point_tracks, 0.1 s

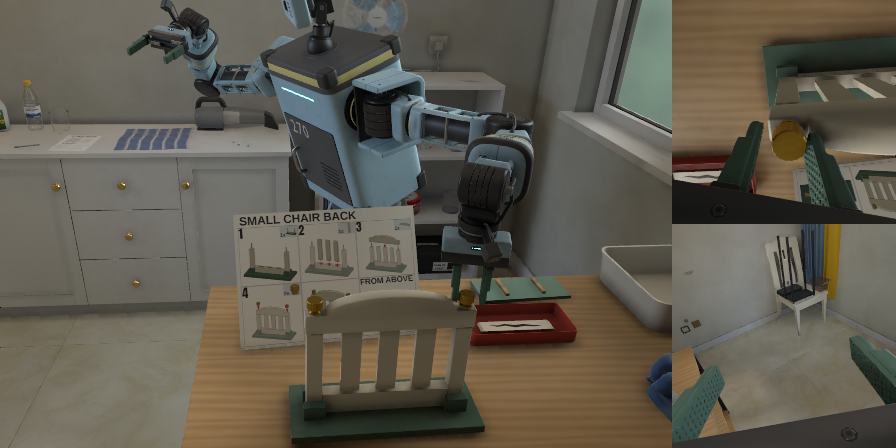R -502 -455 1543, -40 63 -66, -91 -27 30, 110. L 236 126 1019, -1 90 44, -98 -10 17, 37. Base. Camera 812, 3 -90 -43
0: (174.5, 35.1, 1.622)
1: (168.2, 57.9, 1.523)
2: (128.6, 49.0, 1.562)
10: (476.1, 233.6, 0.966)
11: (451.8, 291.9, 1.023)
12: (484.4, 295.7, 1.014)
base: (0.000, 0.000, 0.000)

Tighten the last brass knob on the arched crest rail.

0: (174.4, 35.0, 1.622)
1: (168.0, 57.8, 1.523)
2: (128.5, 49.0, 1.562)
10: (474.8, 234.3, 0.965)
11: (451.5, 296.4, 1.012)
12: (481.2, 292.6, 1.024)
